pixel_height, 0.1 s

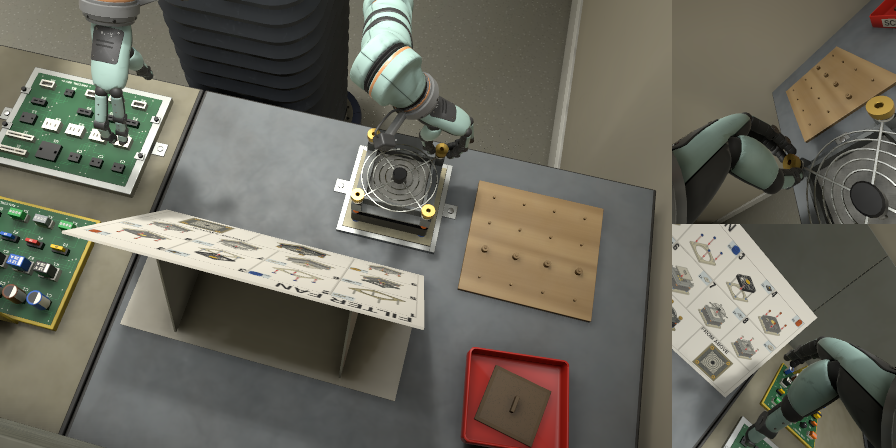R -261 688 460, 0 100 0, -25 0 -97, 81, tips 13 -10 103, 18 89 104, 3 90 105. L 158 837 480, 0 100 0, -100 0 3, 15, tips 13 -24 104, 20 -51 105, 5 -52 105. Base. Camera 933, 0 92 39, 100 0 0

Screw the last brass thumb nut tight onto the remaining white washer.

R131104244500500500500 L440148096500510500485t501489497i499504498m500505498 B500500500
